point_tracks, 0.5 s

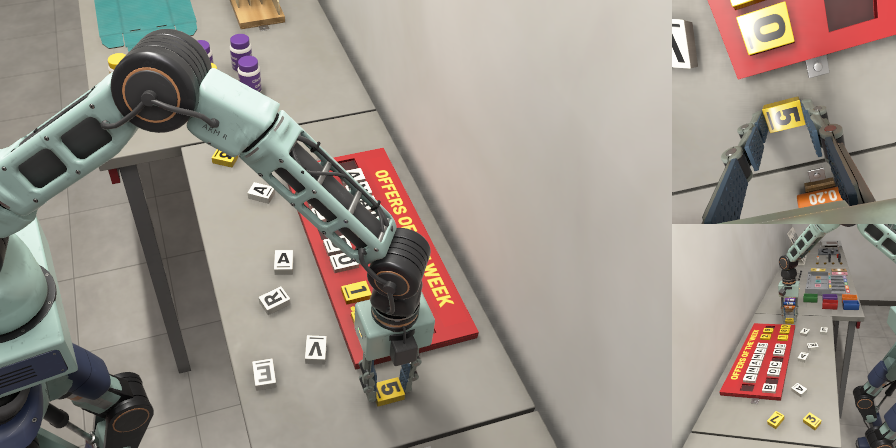R 79 240 1108, 0 68 73, 96 -21 19, 43. Base. Camera 1007, 0 -68 -73
0: (391.5, 336.7, 1.020)
1: (367.6, 387.4, 1.102)
2: (407.0, 376.9, 1.114)
base: (0.000, 0.000, 0.000)

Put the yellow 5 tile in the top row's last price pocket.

0: (393.8, 325.2, 1.006)
1: (372.3, 376.6, 1.089)
2: (406.6, 367.5, 1.099)
